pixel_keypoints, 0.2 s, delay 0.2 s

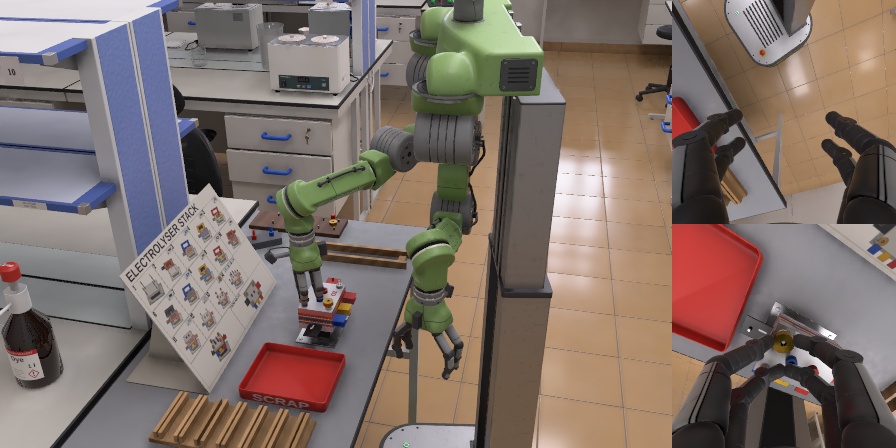R -61 168 1701, 10 87 49, -24 -46 86, 18, tips 18 -17 147, 18 17 146, -18 6 142, -18 -6 143. L 187 275 1468, 4 88 48, 79 27 -56, 93, tips 18 54 147, 18 -54 147, -18 -55 146, -18 55 147. Base. Camera 1076, -4 -88 -48

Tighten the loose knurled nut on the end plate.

R468540499474609501475601494t499515494i501480492m500491496r500509496 L591626500614715499565682501t500500500i500499500m500499500r500501500 B500500500
